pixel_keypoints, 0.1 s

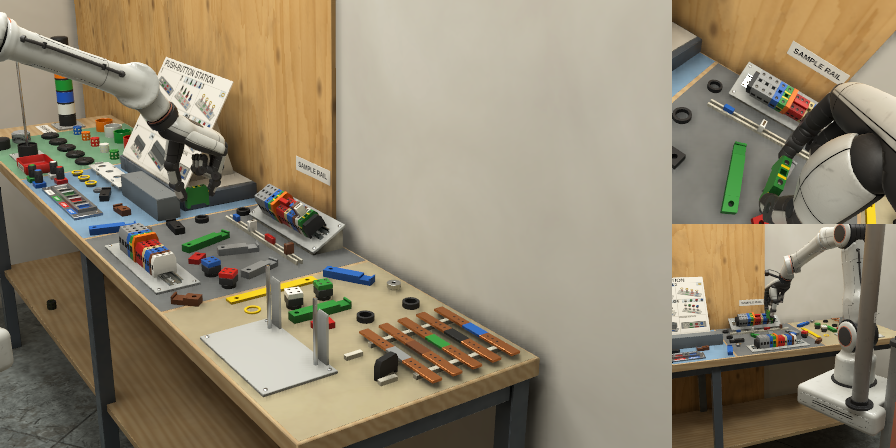R -298 -72 1960, -6 89 46, 84 -20 50, 25, tips 21 35 176, 21 100 178, 9 64 89, -14 60 80, -31 60 72. Base. Camera 1532, 0 -94 -34

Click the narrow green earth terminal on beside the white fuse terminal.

R352380474346462476358458472t502527493i503473493m500500500r499500501l501500500 B500500500
